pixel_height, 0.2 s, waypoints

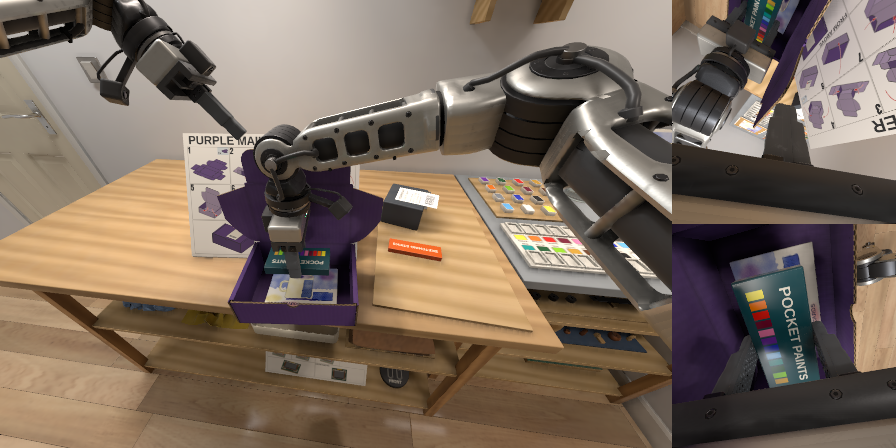R -73 321 302, -1 100 0, -2 0 -100, 56. L -166 108 392, 62 79 -3, -18 17 97, 0. Base. Head -8 38. Camera 425, 0 62 79, 100 0 0

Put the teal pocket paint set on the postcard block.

R298266081500500500497 L235129317 B500500500 E501500
